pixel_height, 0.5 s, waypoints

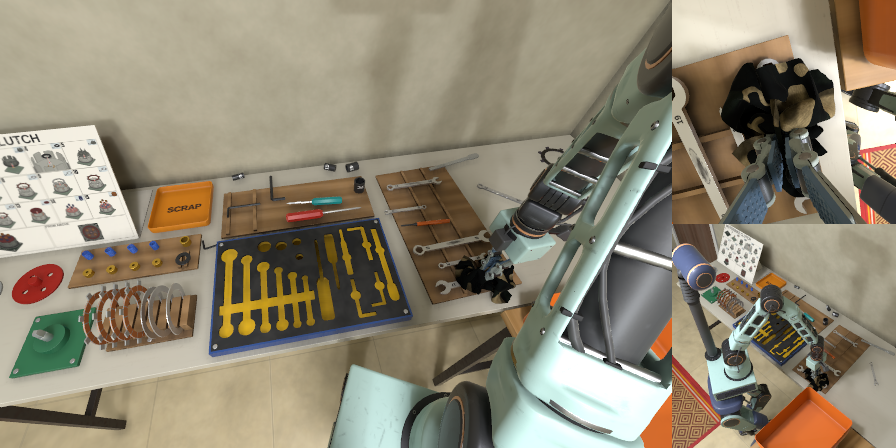R 364 629 336, 0 100 0, 22 0 -98, 4. Base. Camera 680, 0 80 61, 100 0 0

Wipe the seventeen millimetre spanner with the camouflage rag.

R470275047500500500496 B500500500
